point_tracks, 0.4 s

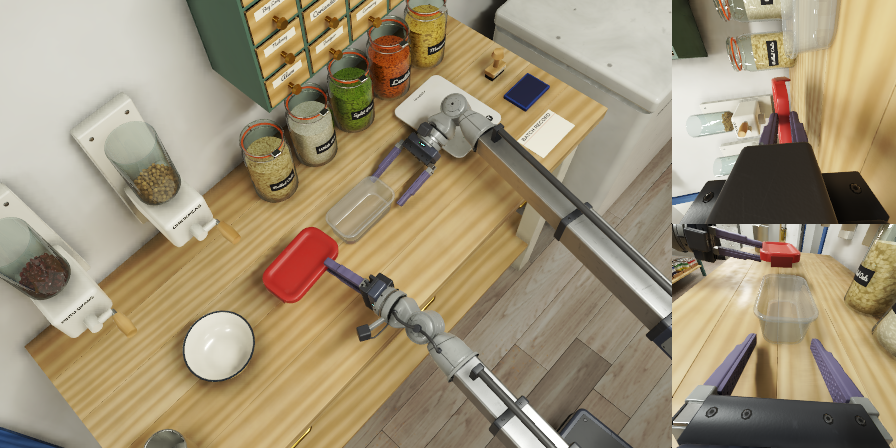R 122 -81 1444, -64 76 11, -66 -63 41, 80. L -9 90 1296, -75 -45 48, 20 54 82, 16. Camera 1262, -9 -47 -88
0: (421.3, 148.5, 1.431)
1: (402.5, 201.2, 1.424)
2: (372.6, 175.4, 1.465)
10: (375.6, 294.7, 1.239)
11: (332.4, 269.9, 1.311)
12: (328.9, 261.5, 1.282)

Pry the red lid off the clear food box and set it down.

0: (439.9, 131.6, 1.432)
1: (416.9, 181.0, 1.411)
2: (388.1, 154.2, 1.454)
10: (368.2, 303.2, 1.253)
11: (328.6, 283.5, 1.337)
12: (323.8, 275.6, 1.315)
